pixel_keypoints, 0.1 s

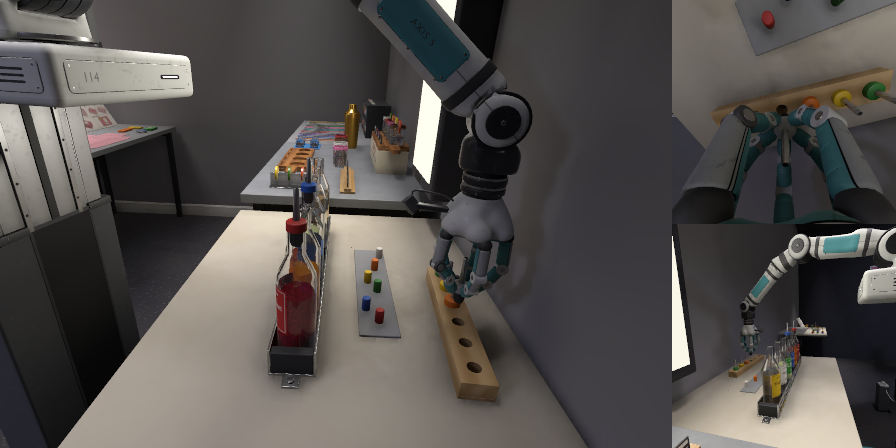R 202 93 565, -4 92 39, 96 -8 28, 21, tips 0 -19 146, 20 -6 146, 10 16 146, -10 14 146, -16 -5 146. Base. Camera 401, 4 -92 -39

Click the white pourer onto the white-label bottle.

R626432513605540515619538508t500514493i480506489m489483489r510486490l519506488 B500500500
